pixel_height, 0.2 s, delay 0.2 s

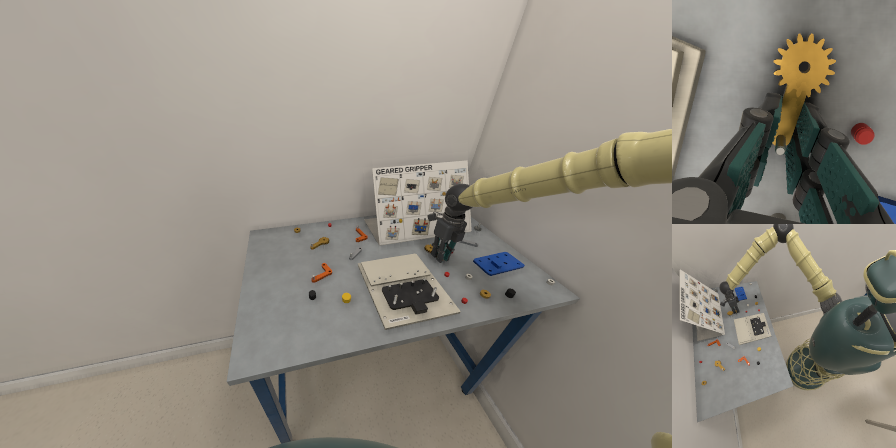R 382 555 613, 0 100 0, 94 0 33, 16. Base. Camera 576, 0 57 82, 100 0 0

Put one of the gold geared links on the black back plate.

R440251033500496500484 B500500500
